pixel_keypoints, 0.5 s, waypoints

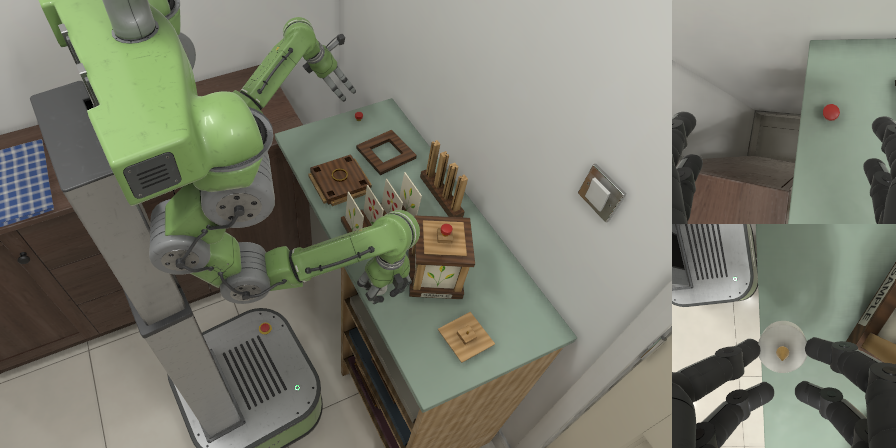R 110 153 1265, -2 54 84, 90 -35 24, 32, tips 18 -24 146, 18 24 146, -18 16 144, -18 -16 144. L -3 -442 1613, 36 14 92, 50 81 -32, 126, tips 18 74 147, 18 -74 147, -18 -74 147, -18 74 147. Base. Camera 1188, -1 -60 -80

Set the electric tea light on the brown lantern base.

R555557502542597503557589500t500505498i500491498m500500500r500500500 L482252500510304500486252500 B494500500
